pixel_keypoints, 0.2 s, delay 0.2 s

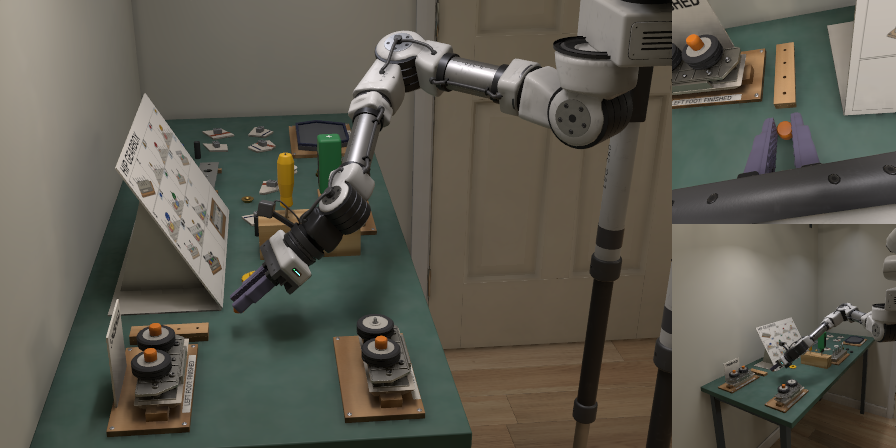R -153 122 1498, -75 66 9, -23 -39 89, 17. Base. Camera 781, -1 -91 -41

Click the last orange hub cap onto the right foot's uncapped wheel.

R454482445397564451396555441
